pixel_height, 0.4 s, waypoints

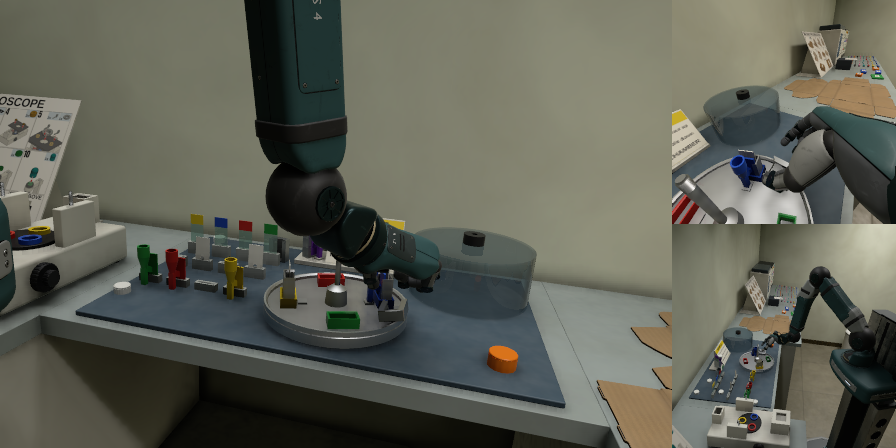R 98 235 594, 3 73 68, 100 0 -4, 31, tips 15 15 125, 15 78 126, 6 44 75. Base. Camera 313, 2 26 97, 100 -7 0

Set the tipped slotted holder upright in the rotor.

R395307043500500500499t500500500i500500500m500500500 B500500500
